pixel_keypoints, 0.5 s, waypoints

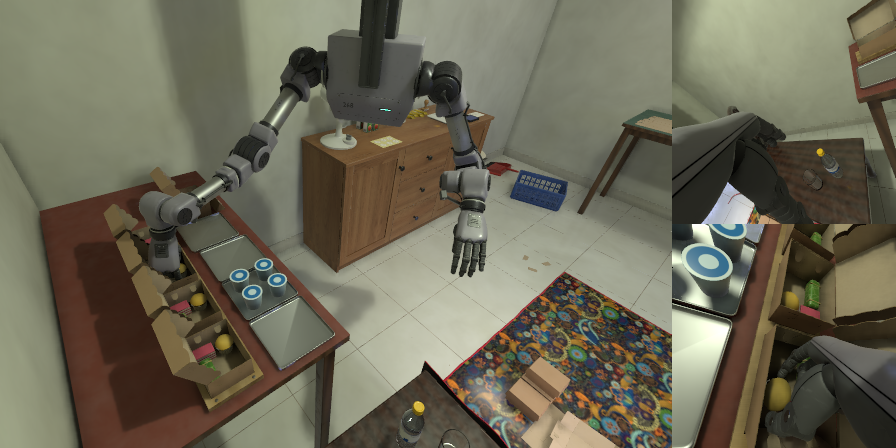R -478 133 1028, -21 43 88, 14 90 -41, 29, tips 15 16 124, 23 76 126, 5 43 74, -11 40 66, -27 38 60. L 335 99 949, -9 89 44, 24 -41 88, 96, tips 15 12 123, 26 -105 124, 5 -106 125, -16 -106 122, -40 -102 103. Base. Camera 1583, 5 -80 -59

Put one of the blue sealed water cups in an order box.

R333545499341551500341570507t500500500i500500500m500500500r500500500l500500500 L629494500617537500620568500 B500500500
